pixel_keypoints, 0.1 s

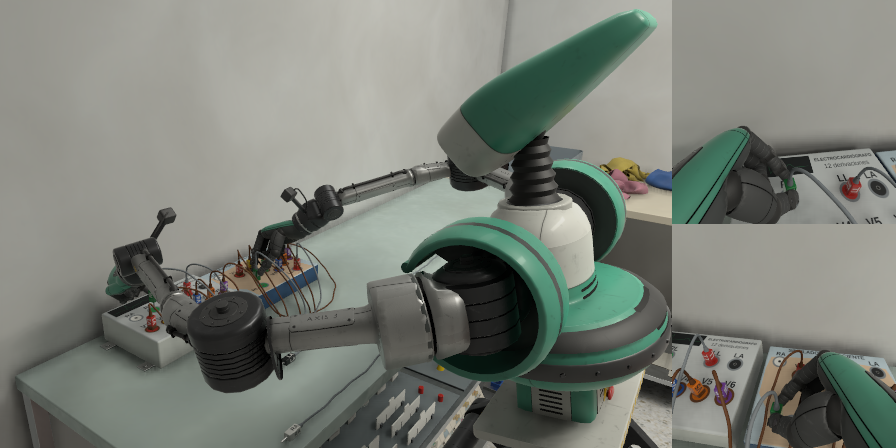R -176 101 1259, -40 91 -10, -70 -23 67, 1, tips 15 36 125, 16 59 126, 7 45 63, -10 43 56, -22 42 51. L -374 136 1119, 23 57 79, 91 17 -39, 1, tips 15 -35 125, 16 -59 126, 7 -44 66, -10 -42 59, -21 -40 53. Base. Camera 1419, 2 -94 -34

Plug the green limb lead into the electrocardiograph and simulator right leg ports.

R446492505426564506423562503t501511497i502488496m500500500r500500500l500500500 L284552500319599501313597499t501493498i501507498m500500500r500500500l500499499 B500500500
